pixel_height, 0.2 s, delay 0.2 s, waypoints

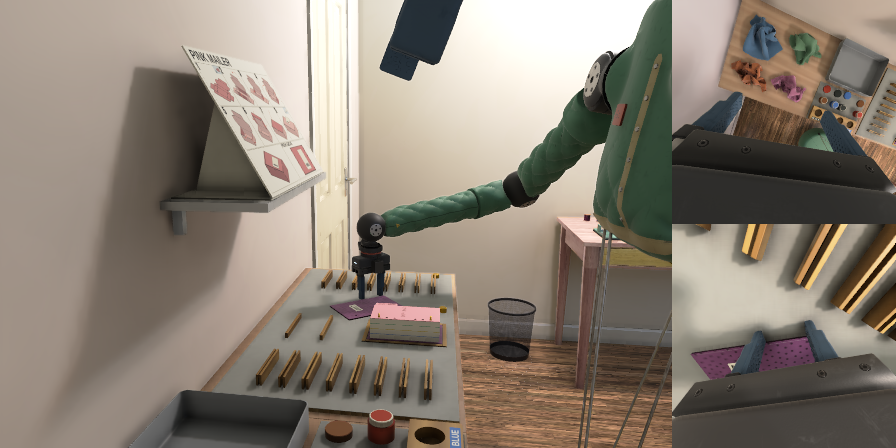R 100 551 1581, 0 100 0, 87 0 49, 56. L 38 -32 286, -36 93 1, 4 0 100, 110. Base. Camera 573, 0 21 98, 100 1 0

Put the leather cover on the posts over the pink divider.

R370286042500504500500 L409045605500501499500 B500500500
